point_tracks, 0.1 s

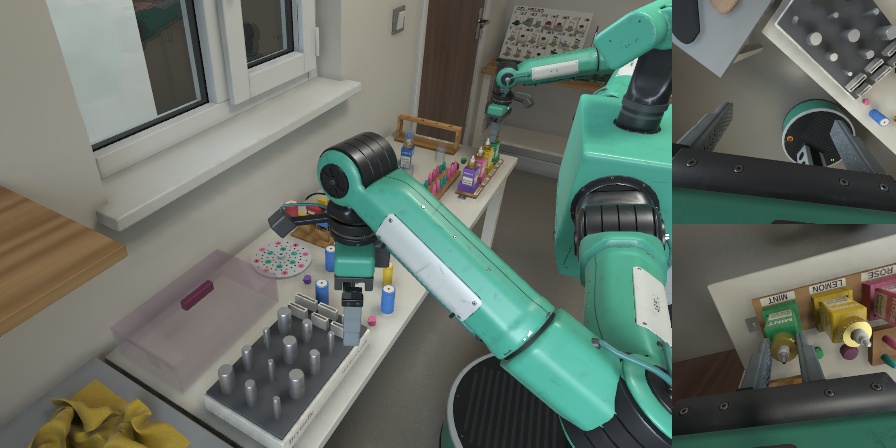R 536 -294 1641, -1 83 56, -58 45 -68, 27. L 22 110 669, -1 83 55, 3 -55 83, 110. Base. Camera 783, 0 -83 -56
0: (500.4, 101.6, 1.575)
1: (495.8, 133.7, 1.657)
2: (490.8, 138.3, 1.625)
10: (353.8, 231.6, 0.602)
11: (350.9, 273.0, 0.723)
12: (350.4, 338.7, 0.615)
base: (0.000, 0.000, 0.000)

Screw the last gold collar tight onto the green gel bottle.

0: (500.4, 101.7, 1.576)
1: (495.4, 135.6, 1.646)
2: (491.3, 136.8, 1.637)
10: (353.9, 231.6, 0.602)
11: (351.0, 273.0, 0.723)
12: (350.5, 338.7, 0.614)
